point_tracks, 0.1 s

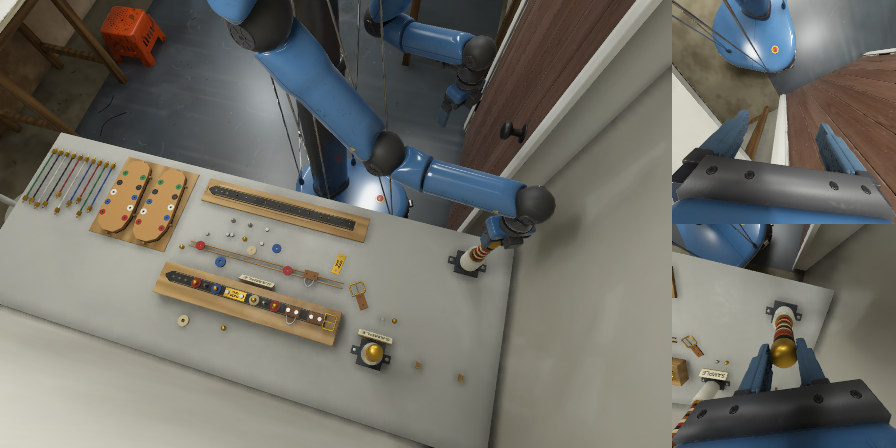R 396 42 944, 4 35 94, 99 -12 0, 35. L 348 -325 1098, 4 35 94, 80 -57 18, 94. Base. Camera 1953, -4 -35 -94
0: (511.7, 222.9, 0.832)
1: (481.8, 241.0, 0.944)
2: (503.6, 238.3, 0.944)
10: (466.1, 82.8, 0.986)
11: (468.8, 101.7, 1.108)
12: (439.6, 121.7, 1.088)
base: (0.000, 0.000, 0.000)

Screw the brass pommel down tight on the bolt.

0: (511.8, 222.9, 0.832)
1: (483.9, 237.2, 0.948)
2: (501.7, 242.3, 0.941)
10: (466.0, 82.8, 0.986)
11: (468.8, 101.6, 1.108)
12: (439.6, 121.7, 1.088)
